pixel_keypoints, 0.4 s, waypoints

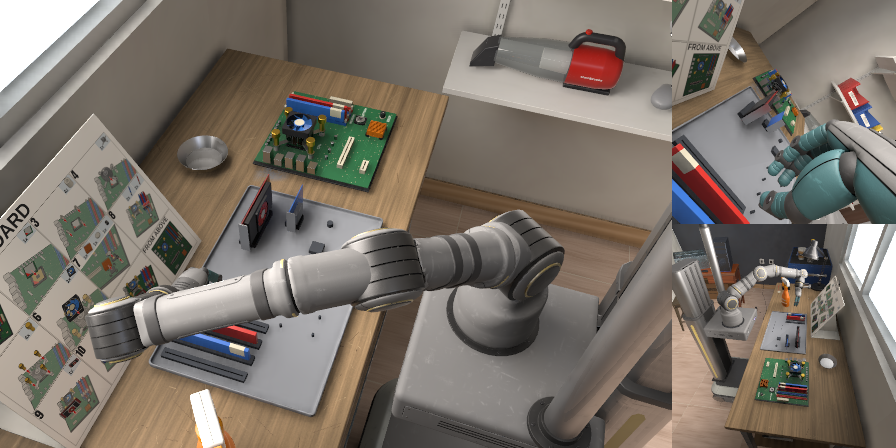R -189 122 941, 22 49 84, 30 -85 42, 14, tips 12 26 104, 20 53 105, 5 53 105. Base. Camera 926, 3 -65 -76

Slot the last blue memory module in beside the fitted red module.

R343634569372687565379660562t500500500i500500500m500501500 B500500500
